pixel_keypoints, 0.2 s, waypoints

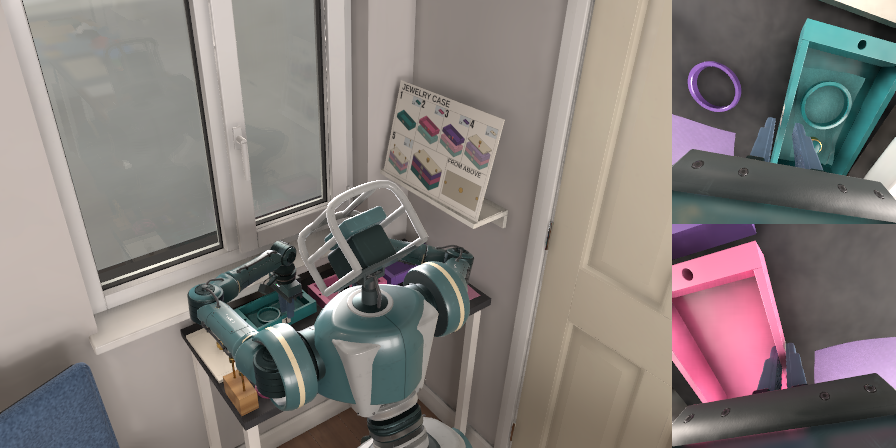R 70 228 1951, 2 85 52, 55 42 -72, 8. L -147 262 1852, 2 85 52, -60 -41 69, 26. Base. Camera 1240, -2 -85 -52

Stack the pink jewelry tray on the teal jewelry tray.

R521560500519603498522608502 L448583502 B500500500
